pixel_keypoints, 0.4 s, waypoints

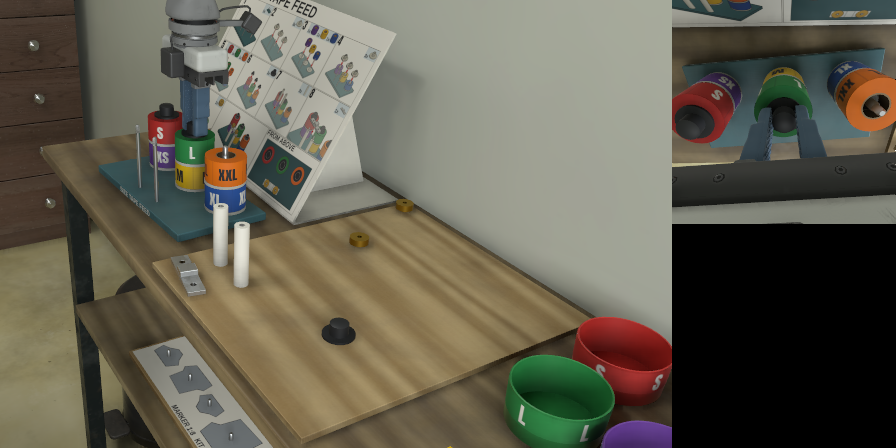R -207 -146 1120, -8 89 45, 61 40 -69, 21. Camera 1319, 7 -89 -45

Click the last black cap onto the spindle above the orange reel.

R359226499350340504369356495
